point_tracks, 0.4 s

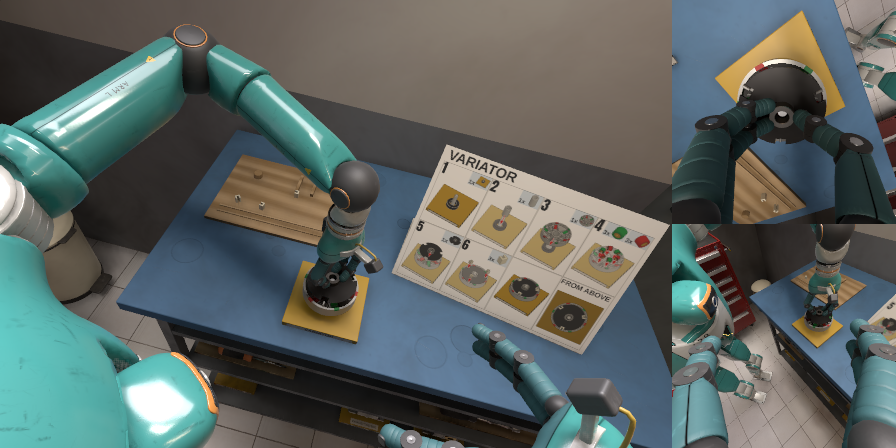R 107 156 362, -65 -21 73, 74 -39 55, 126, tips 0 -75 146, 12 74 147, -12 74 147. L -6 99 700, -13 65 75, -74 44 -51, 18, tips 0 18 145, 12 -17 146, -12 -18 147. Base. Camera 687, 14 -65 -75
0: (587.5, 470.0, 0.274)
1: (396.5, 437.7, 0.322)
2: (485.0, 341.9, 0.402)
3: (0.000, -0.075, 0.146)
4: (0.012, 0.074, 0.147)
5: (-0.012, 0.074, 0.147)
10: (341.2, 236.1, 0.610)
11: (324.4, 281.0, 0.691)
12: (339.3, 270.6, 0.710)
13: (0.000, 0.018, 0.145)
14: (0.012, -0.017, 0.146)
15: (-0.012, -0.018, 0.147)
base: (0.000, 0.000, 0.000)

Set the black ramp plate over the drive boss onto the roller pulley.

0: (587.7, 470.2, 0.273)
1: (396.5, 437.8, 0.321)
2: (485.0, 342.0, 0.401)
10: (339.6, 241.8, 0.622)
11: (326.2, 283.1, 0.707)
12: (335.1, 276.8, 0.718)
13: (0.000, 0.006, 0.141)
14: (0.012, -0.009, 0.144)
15: (-0.012, -0.007, 0.144)
